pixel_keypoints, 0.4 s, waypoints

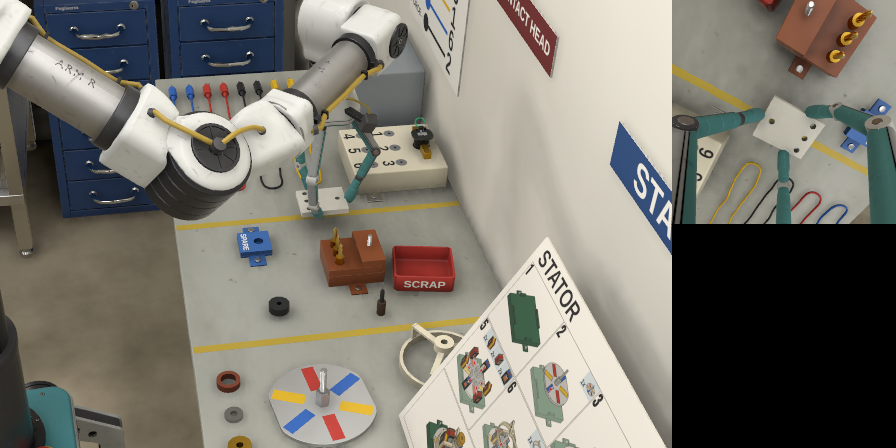R -14 -39 1660, -3 80 61, -98 9 -17, 58, tips 0 -33 199, 32 17 199, -32 18 199. Base. Camera 1018, 4 -80 -60

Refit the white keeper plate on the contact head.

R519364441537470443493475444t500510498i483492496m517491496 B500500500
